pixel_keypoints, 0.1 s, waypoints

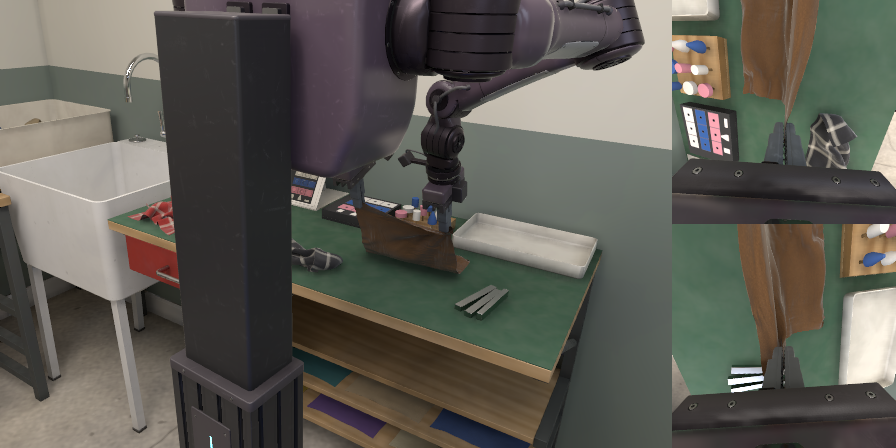R 234 2 1172, 14 79 59, 53 -56 63, 2. L 53 -52 1262, 14 79 60, -53 57 -63, 2. Base. Camera 1404, 2 -92 -38

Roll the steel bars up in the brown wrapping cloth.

R599455491598529491601523488 L508423491510496487517486491 B500499500
